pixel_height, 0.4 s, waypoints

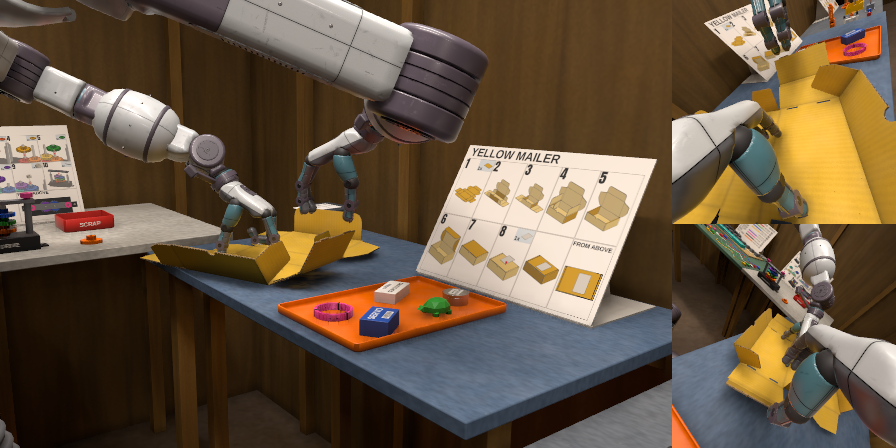R -16 213 1286, -5 100 4, -83 -7 55, 77, tips 22 11 153, 30 109 155, 6 107 155. L -188 343 1433, -2 99 -14, -99 1 17, 80, tips 24 12 151, 22 -121 155, 9 -54 93. Base. Camera 362, 0 19 98, 100 0 0

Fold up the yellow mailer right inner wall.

R328209147499500499470t500515500i500482500m500481500 L249262001499500503486t503497501i501508501m500500500 B500500500
